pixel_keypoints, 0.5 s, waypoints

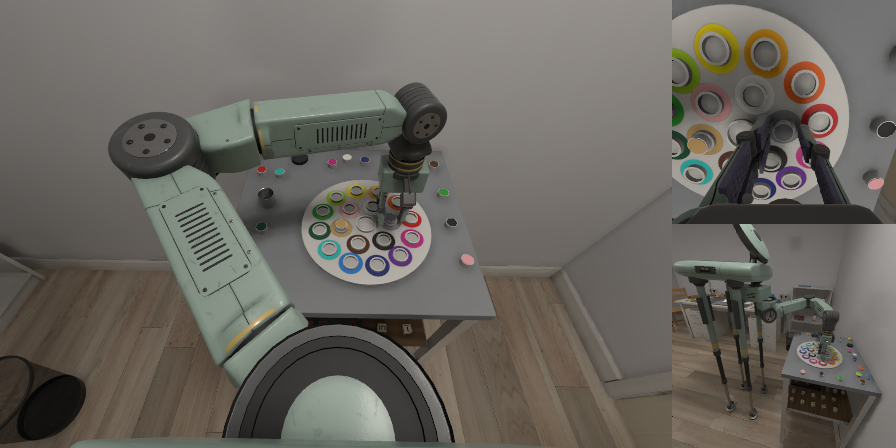R 127 -24 623, 0 60 80, 100 1 -2, 36. Base. Head 1 53. Camera 1325, 0 -60 -80

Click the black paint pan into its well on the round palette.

R584412468 B500500500 E499500
